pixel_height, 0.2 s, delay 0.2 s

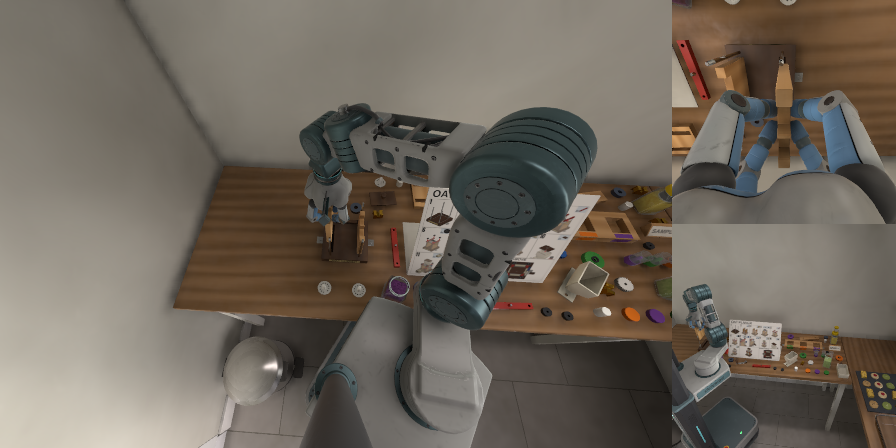R -17 564 337, 0 100 2, -66 -1 75, 20, tips 0 -19 156, 19 0 156, 0 19 156, -19 0 156. Base. Head 34 62. Camera 758, 0 88 47, 100 0 0

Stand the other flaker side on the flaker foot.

R330223126500500501486t500510495i482500490m500481489r518500490 B500500500
